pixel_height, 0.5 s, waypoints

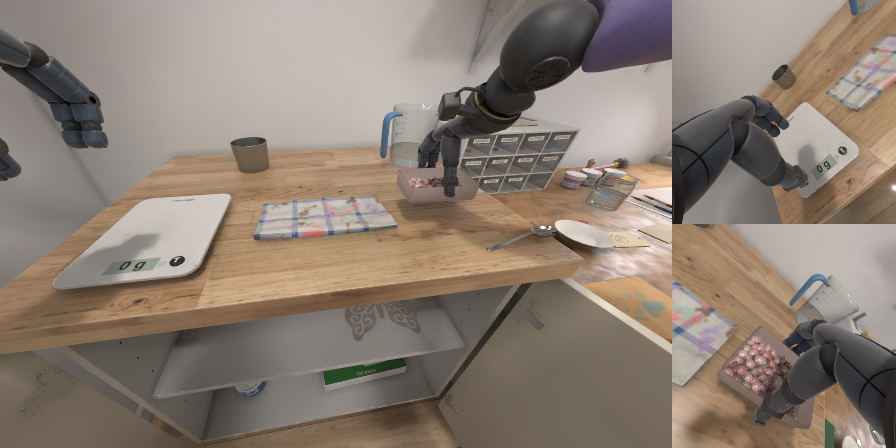R 179 165 374, -1 100 -1, -7 1 100, 76, tips 16 -9 105, 26 82 107, 7 82 107. L -258 60 204, -1 100 -1, 6 0 -100, 60, tips 17 -2 106, 26 -78 107, 7 -78 107. Head -9 36. Camera 235, 0 58 81, 100 0 0

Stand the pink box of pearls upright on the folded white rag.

R346180070500492499485t500513503i500490500m500494500 L045144176500500500501t500500500i500500500m500500500 E500500
